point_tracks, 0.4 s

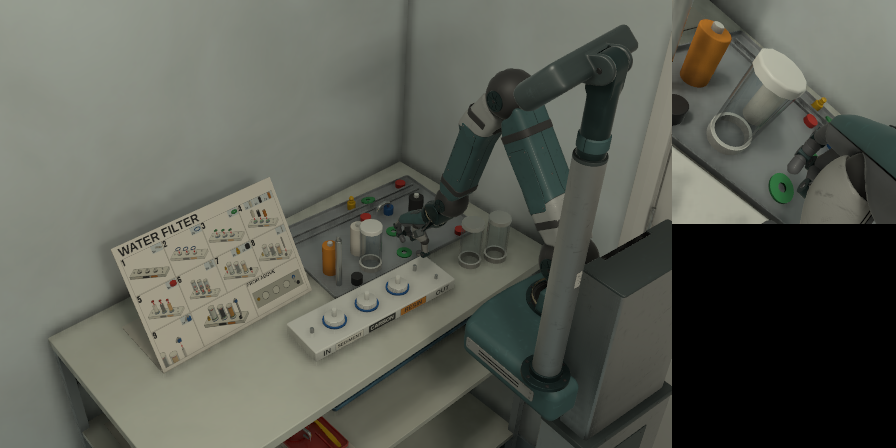R 186 62 2067, 0 80 59, -55 -50 67, 32, tips 16 14 109, 15 79 110, 6 43 74. Base. Camera 1378, -1 -79 -61
0: (412.4, 208.7, 1.996)
1: (416.1, 253.4, 2.049)
2: (403.2, 242.6, 2.084)
3: (0.016, 0.014, 0.109)
4: (0.015, 0.079, 0.110)
5: (0.006, 0.043, 0.074)
base: (0.000, 0.000, 0.000)

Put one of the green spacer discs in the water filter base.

0: (399.5, 188.6, 2.064)
1: (407.4, 230.0, 2.126)
2: (394.1, 220.2, 2.159)
3: (0.016, 0.014, 0.108)
4: (0.015, 0.080, 0.109)
